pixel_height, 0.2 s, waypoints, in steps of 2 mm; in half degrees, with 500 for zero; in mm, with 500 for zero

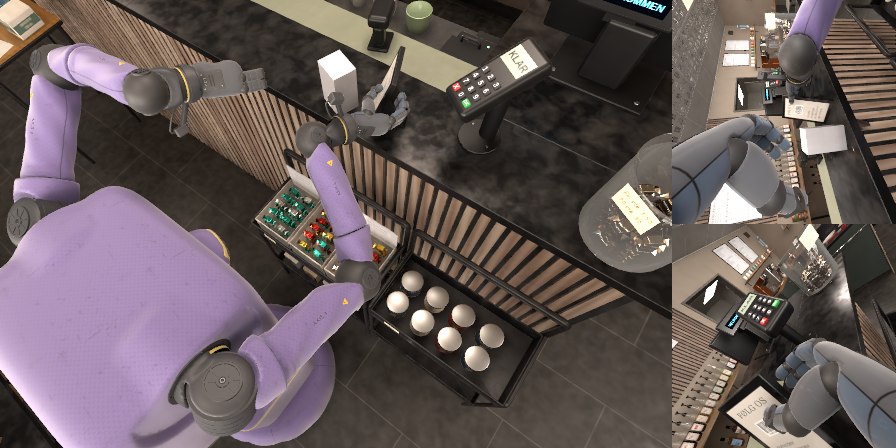R 49 655 596, 37 7 93, 86 34 -37, 34, tips 17 15 105, 26 65 106, 7 65 106. L -242 578 591, 16 62 77, -98 16 7, 50, tips 16 -8 106, 26 -73 107, 7 -73 107. Camera 1889, -9 91 41, 100 10 0

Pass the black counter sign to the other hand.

R384106617500497498501t500500500i500501500m500500500 L244079656500500500501t500500500i500500500m500500500
